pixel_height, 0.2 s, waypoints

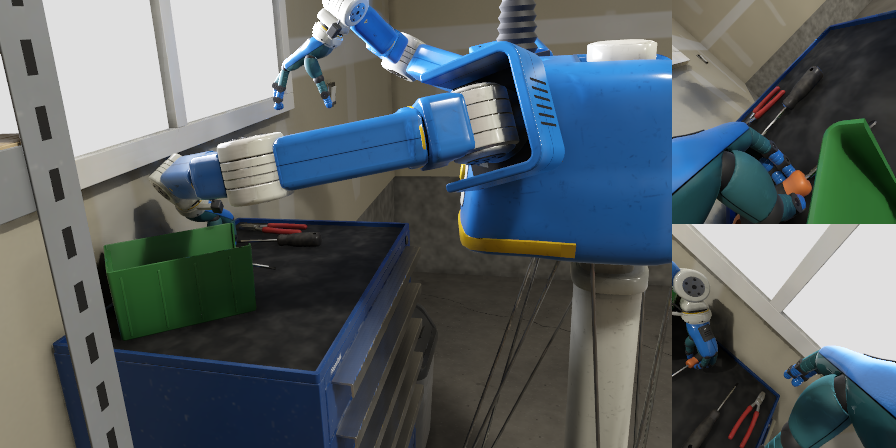R -80 142 1299, 0 100 0, -94 0 33, 96, tips 15 -12 123, 21 106 124, 4 106 125. L -267 434 1174, 0 100 0, -34 0 -94, 19, tips 15 -29 124, 22 -62 125, 5 -63 126. Camera 461, -2 31 95, 100 7 0

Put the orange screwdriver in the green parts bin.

R302102319500500500500 L219236072500500500485t503474491i499516494m500510496
